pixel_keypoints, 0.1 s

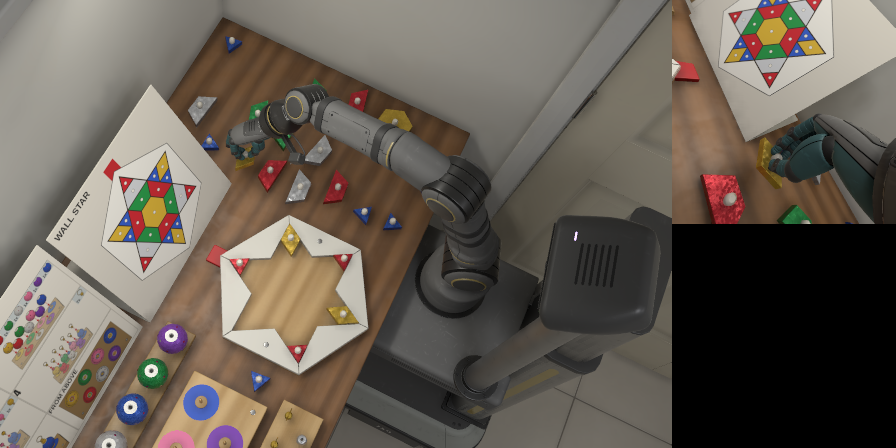R -175 -138 1527, -10 35 93, -99 -7 -8, 4, tips 13 30 104, 20 47 105, 5 48 105. Base. Camera 1461, 11 -36 -93

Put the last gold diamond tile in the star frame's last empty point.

R419391481423433482414431482t501508497i499496499m500496498
